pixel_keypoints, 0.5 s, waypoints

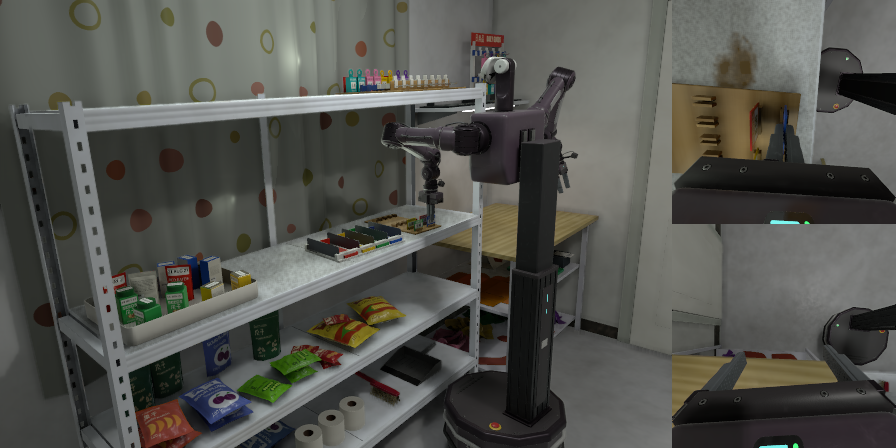R 1114 -175 2441, 30 95 9, -61 26 -74, 110. L 438 -31 2312, 5 97 25, 64 16 -75, 3. Base. Camera 633, -5 -97 -26

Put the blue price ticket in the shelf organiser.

R719410500 L591430487593467493591467489 B500500500
